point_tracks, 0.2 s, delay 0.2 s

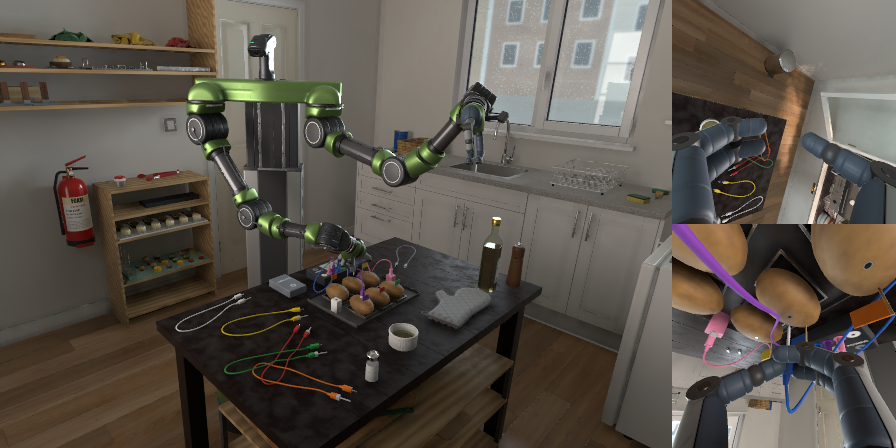R 71 154 1662, 10 54 83, -99 10 5, 0, tips 0 -7 127, 12 -2 128, -12 13 132. L 336 -162 1110, -14 93 -34, -42 -36 -83, 34, tips 0 26 129, 12 -25 130, -12 -25 130. Base. Camera 1549, 2 -95 -32
0: (352.0, 248.4, 1.562)
1: (356.7, 264.2, 1.662)
2: (351.4, 264.7, 1.663)
3: (0.000, -0.007, 0.127)
4: (0.012, -0.002, 0.128)
5: (-0.012, 0.013, 0.132)
10: (472.1, 116.2, 1.151)
11: (468.6, 152.1, 1.088)
12: (472.3, 162.6, 1.133)
13: (0.000, 0.026, 0.129)
14: (0.012, -0.025, 0.130)
15: (-0.012, -0.025, 0.130)
base: (0.000, 0.000, 0.000)

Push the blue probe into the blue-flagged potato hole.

0: (352.0, 251.5, 1.561)
1: (356.9, 266.8, 1.661)
2: (351.5, 267.4, 1.662)
3: (0.000, 0.000, 0.123)
4: (0.012, -0.005, 0.126)
5: (-0.012, 0.001, 0.125)
10: (472.0, 116.1, 1.151)
11: (468.6, 152.0, 1.088)
12: (472.3, 162.6, 1.133)
